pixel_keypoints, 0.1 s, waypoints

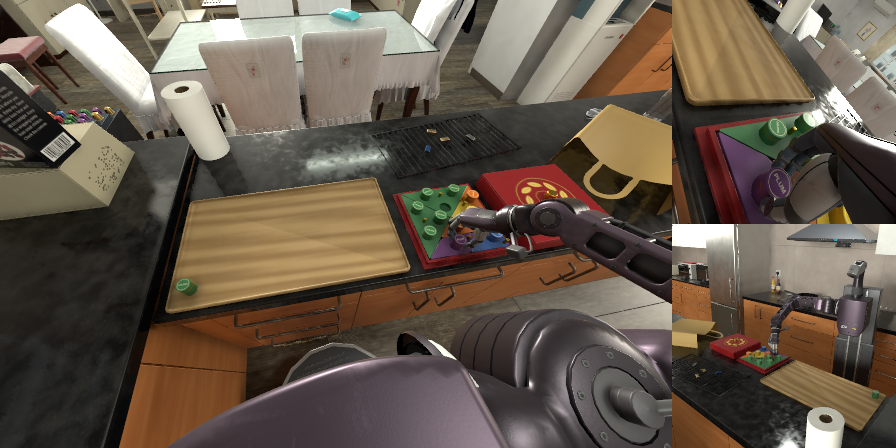R 310 37 575, 0 59 81, -65 -62 45, 25, tips 13 17 105, 21 55 106, 6 56 105, -9 35 47, -18 35 43. Base. Head -19 56. Camera 546, 0 -56 -83

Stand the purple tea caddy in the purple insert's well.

R647478501627527510616515498t502514497i499491498m500495498r501499501l501499501 B500501501 E501500
